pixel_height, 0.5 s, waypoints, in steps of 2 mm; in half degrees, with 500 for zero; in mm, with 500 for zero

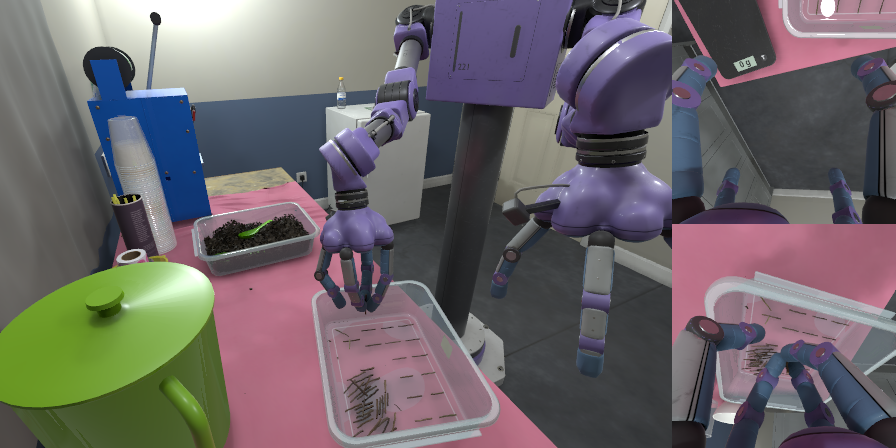R 45 432 510, 10 95 -29, 93 -20 -32, 40, tips 0 -45 179, 7 0 177, -1 15 182, -9 0 178. L 319 293 334, 14 98 -16, -80 20 57, 195, tips 0 110 179, 110 0 179, 0 -110 179, -110 0 179. Camera 1276, -1 46 89, 100 1 0

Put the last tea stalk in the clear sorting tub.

R362300422500500500504t500500500i503500500m500504500r497500500 L593303492
